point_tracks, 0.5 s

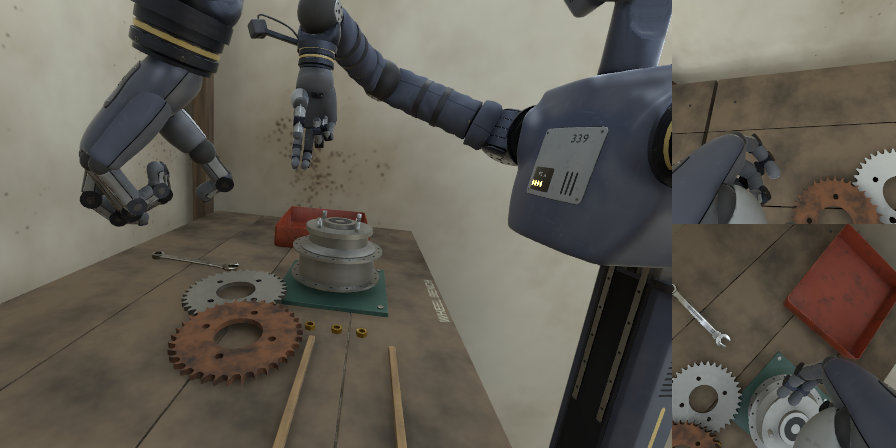R -61 -126 564, -7 89 -45, -5 44 89, 61, tips 15 9 124, 23 84 125, 6 85 125, -10 40 66, -21 39 59. L -150 -9 324, 18 80 58, 91 -37 22, 28, tips 16 -17 107, 16 -77 109, 6 -44 74, -10 -40 66, -21 -39 59. Base. Camera 246, 8 -97 -23
0: (306.4, 94.5, 0.617)
1: (297.2, 130.2, 0.528)
2: (299.4, 161.8, 0.600)
3: (0.015, 0.009, 0.124)
4: (0.023, 0.084, 0.125)
5: (0.006, 0.085, 0.125)
6: (-0.010, 0.040, 0.066)
7: (-0.021, 0.039, 0.059)
10: (105.5, 83.0, 0.255)
11: (202.6, 204.5, 0.329)
12: (151.6, 222.7, 0.319)
13: (0.016, -0.017, 0.107)
14: (0.016, -0.077, 0.109)
15: (0.006, -0.044, 0.074)
16: (-0.010, -0.040, 0.066)
17: (-0.021, -0.039, 0.059)
base: (0.000, 0.000, 0.000)

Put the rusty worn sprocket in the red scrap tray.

0: (306.2, 94.6, 0.617)
1: (297.1, 130.5, 0.528)
2: (299.4, 162.0, 0.600)
4: (0.024, 0.084, 0.126)
7: (-0.021, 0.039, 0.060)
10: (152.6, 116.6, 0.274)
11: (222.5, 245.9, 0.318)
12: (175.3, 248.2, 0.328)
13: (0.016, -0.016, 0.106)
14: (0.016, -0.078, 0.107)
15: (0.007, -0.044, 0.074)
16: (-0.010, -0.040, 0.067)
